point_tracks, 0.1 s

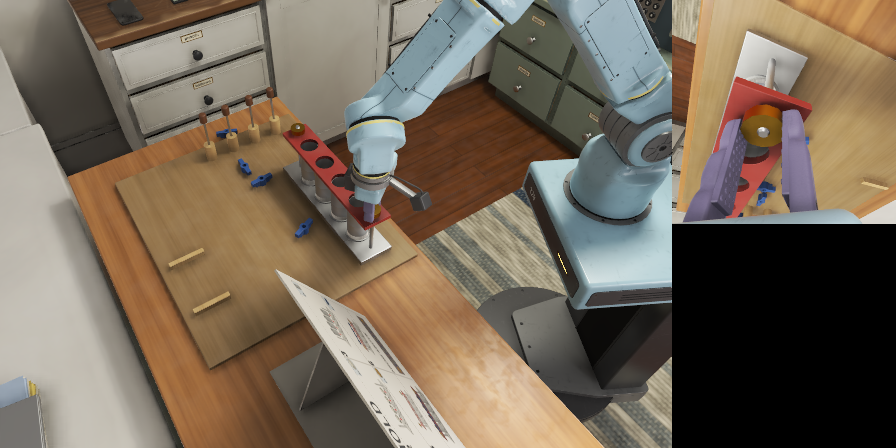R 60 -19 939, 1 64 77, -36 72 -60, 27. Camera 1703, -2 -65 -76
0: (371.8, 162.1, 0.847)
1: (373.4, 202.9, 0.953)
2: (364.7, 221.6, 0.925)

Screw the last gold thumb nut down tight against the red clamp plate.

0: (368.7, 160.1, 0.849)
1: (373.7, 205.0, 0.949)
2: (358.0, 215.7, 0.933)
